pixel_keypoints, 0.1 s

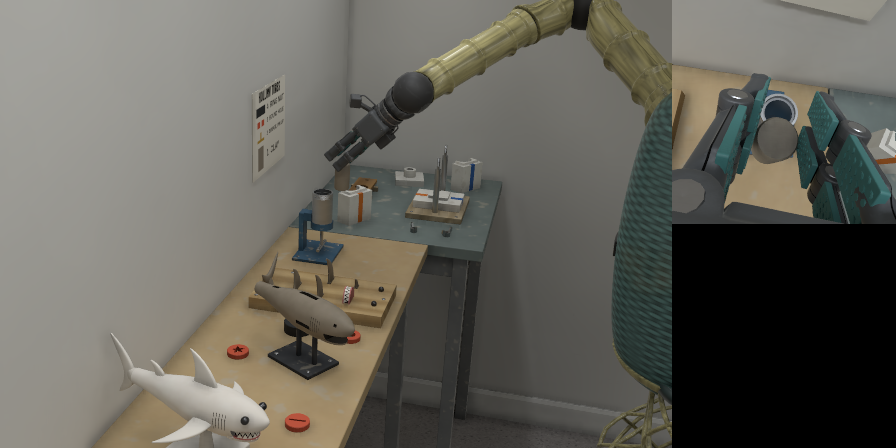R 11 -154 1906, -66 53 53, 41 -33 85, 33. Camera 808, 3 -93 -37

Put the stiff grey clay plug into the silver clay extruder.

R538349502498401503505392500
